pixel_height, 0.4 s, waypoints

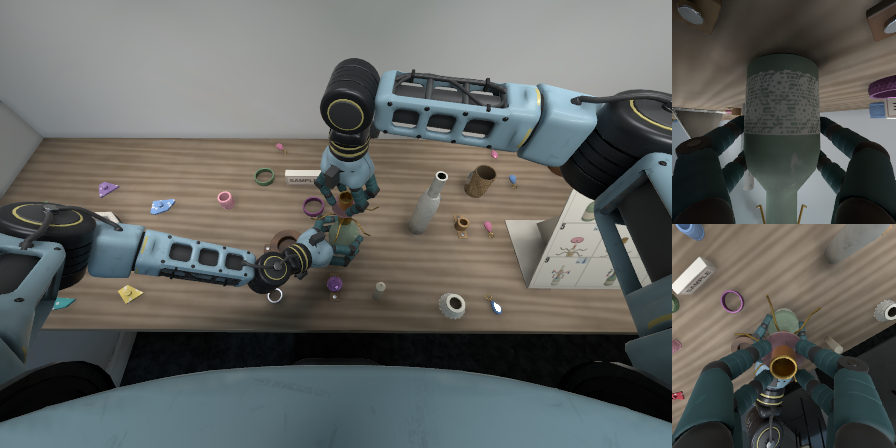R 20 454 315, 0 100 0, 82 0 -58, 24, tips 19 -21 131, 19 20 131, -19 21 131, -19 -20 131. L 20 609 319, 66 44 60, -67 0 74, 66, tips 18 39 130, 19 -43 131, -19 -37 131, -19 34 131. Base. Head 0 60. Camera 683, 0 87 49, 100 0 0

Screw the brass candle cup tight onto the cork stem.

R345197229500494500490t500506500i500495500m500495500r500504500 L343234072501499499485t501465490i501554479m501550478r501454479 B500500500 E500500
